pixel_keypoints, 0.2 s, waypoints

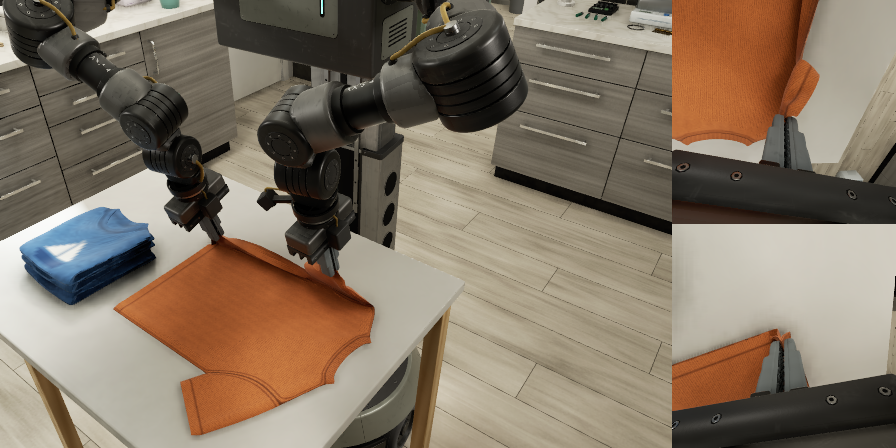R -233 15 1126, 18 63 75, 57 -69 44, 4. L -10 69 953, 14 69 71, 59 -64 50, 3. Base. Camera 702, 0 -82 -58

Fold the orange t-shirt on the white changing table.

R348457490372520496378509493 L462511472482576476476588479 B500500500
